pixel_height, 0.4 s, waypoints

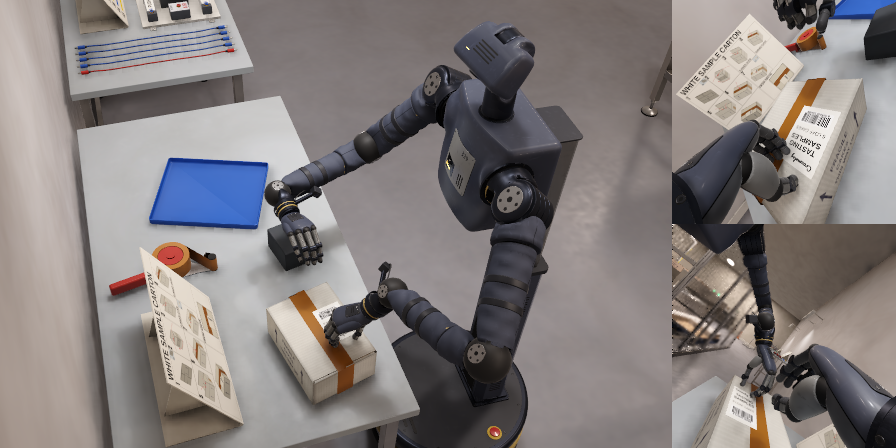R -24 1422 1273, 32 67 -67, 29 -74 -60, 16, tips 15 31 124, 21 62 125, 5 62 125, -12 62 122, -28 65 110. L 57 1526 1110, 0 100 0, 100 0 -7, 30, tips 15 -24 125, 21 -69 125, 4 -69 125, -12 -70 121, -27 -72 109. Base. Camera 1648, 1 71 70, 100 -2 0

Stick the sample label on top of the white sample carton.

R314258225500500500499t500501500i500500500m500500500r500500500l500499500 L344332125500500500499t501499499i500500500m500500499r500500500l500500500 B500500500
